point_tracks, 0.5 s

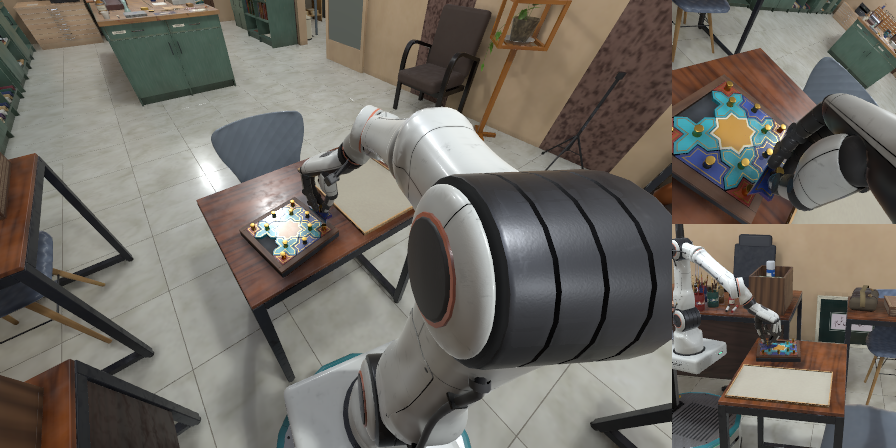R -41 -53 748, 0 68 73, -76 -48 44, 4, tips 21 53 177, 34 78 178, 9 78 178, -14 58 89, -30 56 81. Base. Camera 612, 0 -69 -73
0: (318.7, 168.9, 0.660)
1: (323.6, 206.0, 0.743)
2: (317.5, 202.2, 0.753)
3: (0.021, 0.053, 0.177)
4: (0.034, 0.078, 0.178)
5: (0.009, 0.078, 0.178)
6: (-0.014, 0.058, 0.089)
7: (-0.030, 0.056, 0.081)
base: (0.000, 0.000, 0.000)

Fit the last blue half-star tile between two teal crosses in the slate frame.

0: (272.1, 184.5, 0.621)
1: (281.7, 221.2, 0.706)
2: (276.2, 217.9, 0.714)
3: (0.021, 0.055, 0.176)
4: (0.033, 0.078, 0.177)
5: (0.009, 0.077, 0.178)
